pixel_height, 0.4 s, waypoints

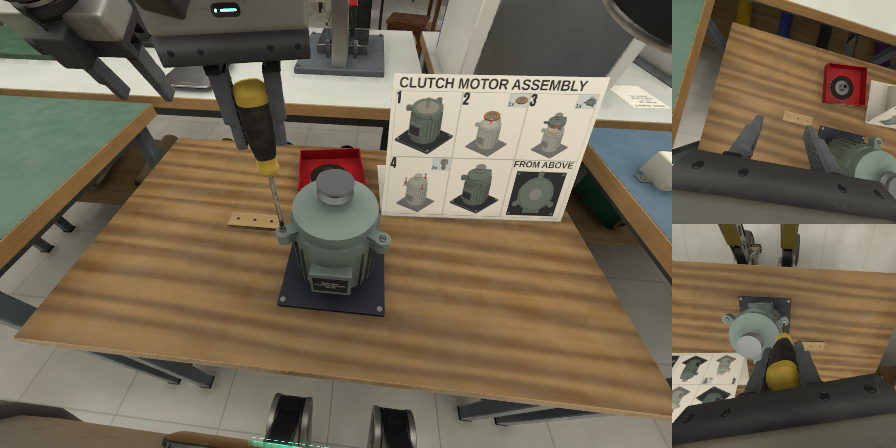R -79 155 248, 0 100 -1, -99 0 -17, 29. L -272 172 384, 3 91 40, 100 0 -8, 56. Base. Head 6 51. Camera 490, 0 78 63, 100 0 0

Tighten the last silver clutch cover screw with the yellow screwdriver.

R261139326501440500471 L141088318 B500500500
